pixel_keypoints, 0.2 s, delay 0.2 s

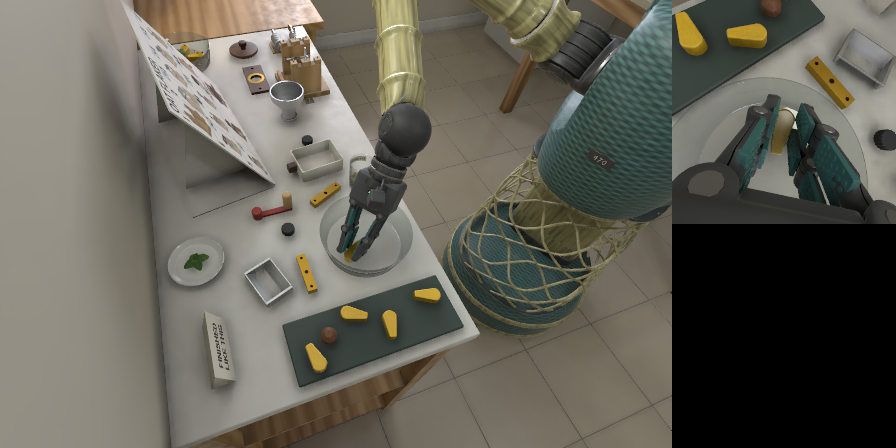R 35 40 694, -34 85 41, -83 -48 30, 20. Base. Camera 1483, 3 -57 -82

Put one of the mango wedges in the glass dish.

R540455515524542515510529512 B500500500
